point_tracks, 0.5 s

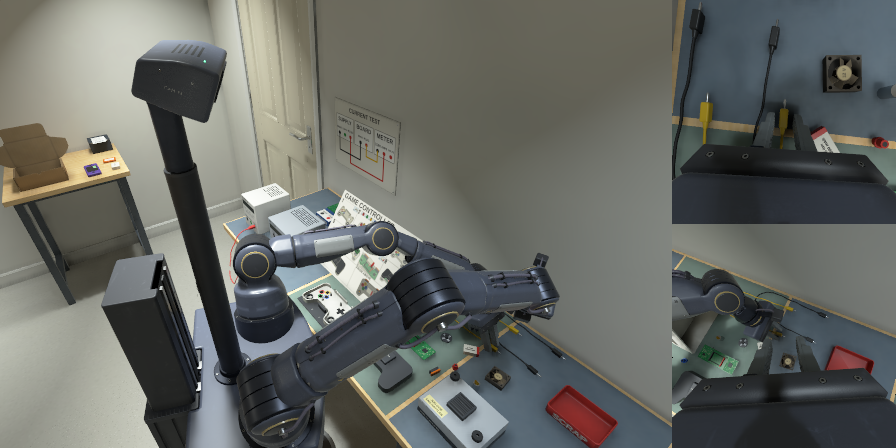R 453 207 964, 29 36 89, 90 23 -38, 34. L 467 362 1175, 27 93 24, -80 35 -49, 26. Base. Camera 980, -2 -83 -56
0: (526.3, 297.8, 0.857)
1: (507.5, 303.8, 0.974)
2: (531.1, 310.6, 0.953)
10: (483.3, 308.2, 1.146)
11: (485.8, 347.4, 1.164)
12: (495.0, 339.7, 1.186)
base: (0.000, 0.000, 0.000)

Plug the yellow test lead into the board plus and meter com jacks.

0: (526.3, 297.8, 0.857)
1: (507.5, 303.8, 0.974)
2: (531.1, 310.6, 0.954)
10: (483.2, 308.3, 1.146)
11: (488.4, 345.2, 1.170)
12: (492.5, 341.8, 1.179)
